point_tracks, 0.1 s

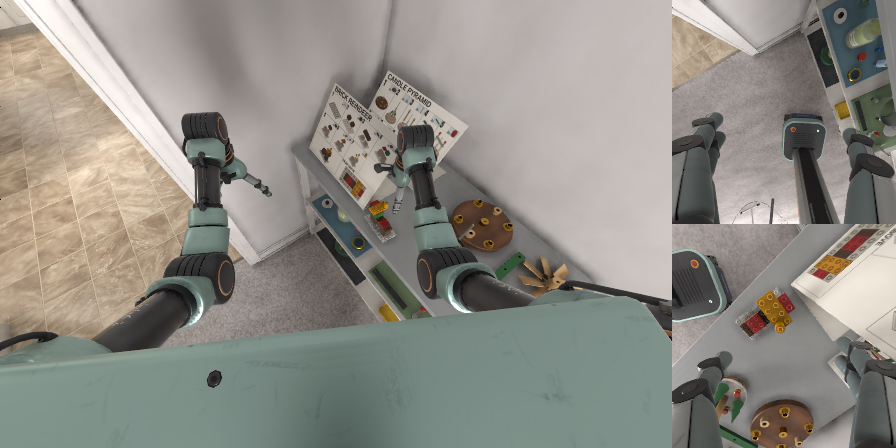R 193 -106 794, 1 41 91, 6 -91 41, 116, tips 0 -67 146, 12 65 147, -12 66 148. L -280 -87 723, 0 50 87, 99 -9 5, 126, tips 0 75 145, 12 -74 147, -12 -74 147. Base. Camera 817, 0 -49 -87
0: (402.3, 168.6, 0.684)
1: (394.2, 209.2, 0.766)
2: (392.8, 173.9, 0.821)
3: (0.000, -0.067, 0.146)
4: (0.012, 0.065, 0.147)
5: (-0.012, 0.066, 0.148)
10: (226.0, 166.0, 0.618)
11: (266.3, 191.9, 0.726)
12: (217.0, 196.0, 0.719)
13: (0.000, 0.075, 0.145)
14: (0.012, -0.074, 0.147)
15: (-0.012, -0.074, 0.147)
base: (0.000, 0.000, 0.000)

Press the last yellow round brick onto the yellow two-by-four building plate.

0: (419.1, 170.8, 0.689)
1: (405.3, 208.5, 0.773)
2: (411.0, 178.6, 0.821)
3: (0.000, -0.058, 0.145)
4: (0.012, 0.055, 0.146)
5: (-0.012, 0.056, 0.147)
10: (226.3, 166.0, 0.618)
11: (266.5, 191.9, 0.726)
12: (217.2, 196.0, 0.718)
